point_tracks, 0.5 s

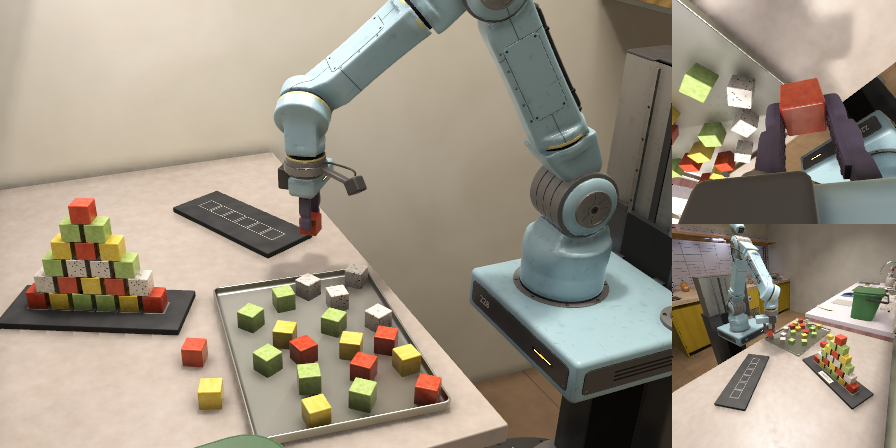R -47 -5 1253, 0 89 45, 32 -42 85, 30. Base. Camera 1543, 0 -89 -45
0: (304.7, 151.9, 1.199)
1: (300.8, 226.7, 1.231)
2: (311.3, 214.0, 1.274)
base: (0.000, 0.000, 0.000)

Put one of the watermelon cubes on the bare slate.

0: (256.8, 134.3, 1.289)
1: (252.3, 204.1, 1.323)
2: (267.0, 193.7, 1.362)
